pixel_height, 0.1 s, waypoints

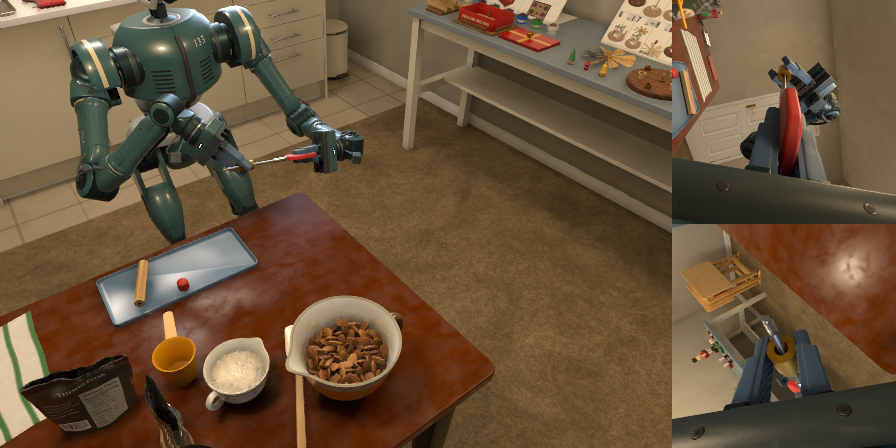R -220 672 997, 76 62 -17, -57 78 26, 21. L -104 719 1118, -68 -28 -67, -5 -90 43, 10. Base. Camera 922, -1 65 76, 100 1 0

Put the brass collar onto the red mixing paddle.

R261163235500500500479 L297155203500500500490 B500500500
